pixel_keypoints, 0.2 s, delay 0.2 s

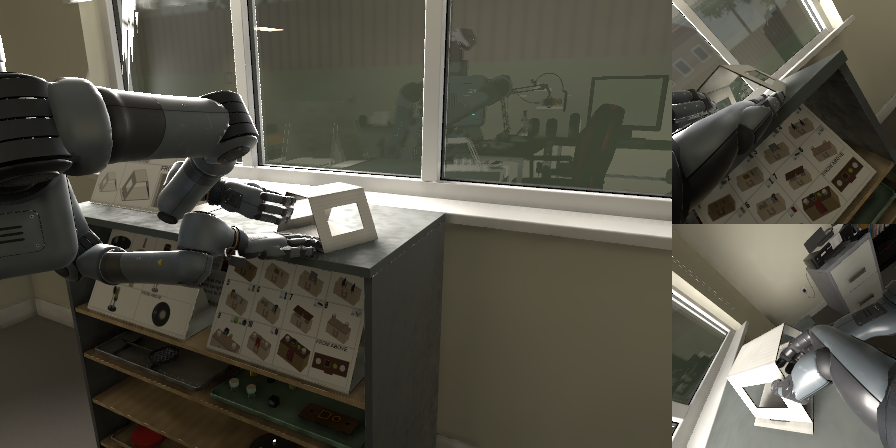R -115 -53 1103, 76 7 65, 58 38 -72, 19, tips 17 29 124, 25 64 125, 6 65 124, -14 65 121. L -101 113 1023, 33 79 52, -67 58 -46, 28, tips 58 -103 74, 33 -143 96, 6 -153 101, -22 -144 97. Base. Camera 1192, -2 -96 -28

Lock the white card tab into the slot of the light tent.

R389433464432438471441447477t500500500i500500500m500500500r500500500 L428502499443580499457562497t500500500i500502502m500505506r500501502 B500500500
